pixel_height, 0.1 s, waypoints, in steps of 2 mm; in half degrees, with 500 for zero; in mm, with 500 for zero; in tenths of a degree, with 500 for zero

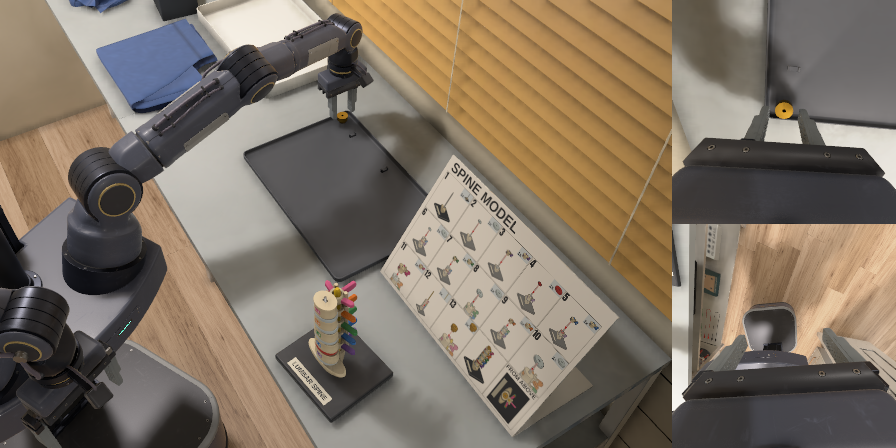R -361 939 457, 0 100 0, -53 0 -85, 110. L 8 1159 1356, 0 100 0, -85 0 -53, 41. Base. Camera 1981, 0 76 65, 100 1 0

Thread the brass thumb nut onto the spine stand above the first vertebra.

R084409521500500500500 L341111407500501500500 B500500500
